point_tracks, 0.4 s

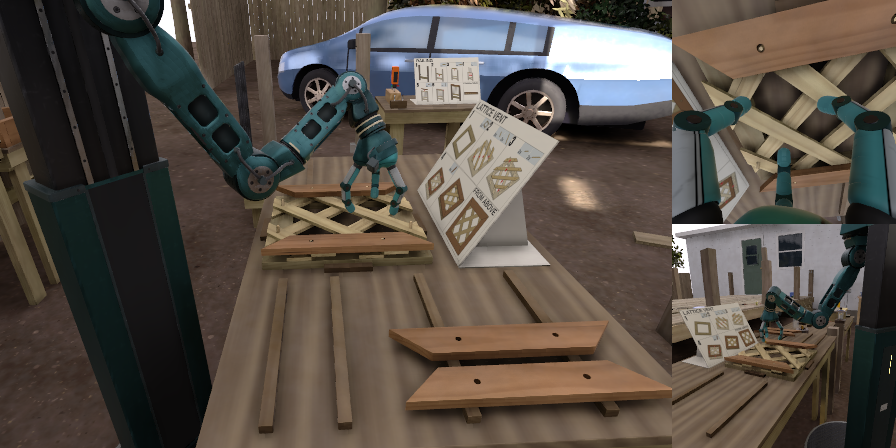R 83 -49 933, 0 88 47, -79 -29 54, 87, tips 0 -52 153, 45 26 153, -45 26 153. Base. Camera 1321, -1 -90 -45
0: (374.6, 149.2, 0.876)
1: (392.9, 207.8, 0.904)
2: (352.6, 195.0, 0.962)
3: (0.000, -0.052, 0.153)
4: (0.045, 0.026, 0.153)
5: (-0.045, 0.026, 0.153)
base: (0.000, 0.000, 0.000)

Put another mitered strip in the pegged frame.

0: (402.1, 165.6, 0.772)
1: (419.3, 233.3, 0.791)
2: (378.7, 214.1, 0.864)
